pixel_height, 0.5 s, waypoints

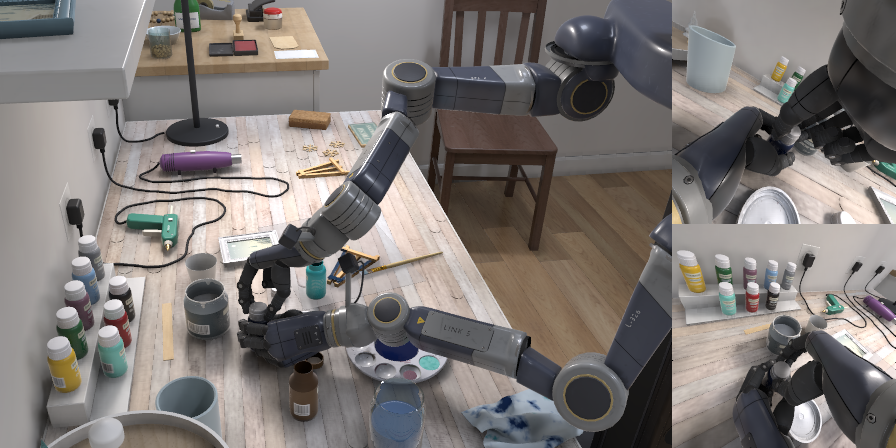R -110 693 853, -20 94 -27, -80 0 60, 22, tips 16 30 123, 24 67 125, 8 66 124, -10 41 58, -21 40 52. L -123 734 864, -66 41 63, 72 8 69, 15, tips 15 -34 125, 24 -64 126, 7 -64 126, -10 -40 66, -22 -39 60. Camera 768, 1 53 85, 100 -2 0

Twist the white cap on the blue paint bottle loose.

R260309075500499500482t505545475i496473489m497475488r499501498l500501499 L254323034500499500485t507452468i496528488m498526486r500498494l501499495
